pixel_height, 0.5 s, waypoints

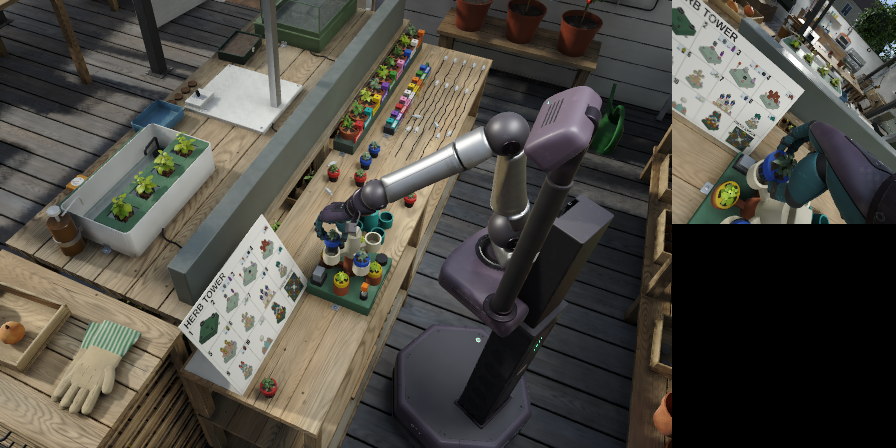R 19 1205 997, 0 100 -1, -92 1 39, 40, tips 15 16 124, 24 72 125, 6 71 125, -10 42 56, -22 41 51. Base. Camera 1461, 2 75 66, 100 -3 0

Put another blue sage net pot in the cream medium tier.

R331237245501503500485t501513498i499495499m500493498r500500500l501499501 B500500500
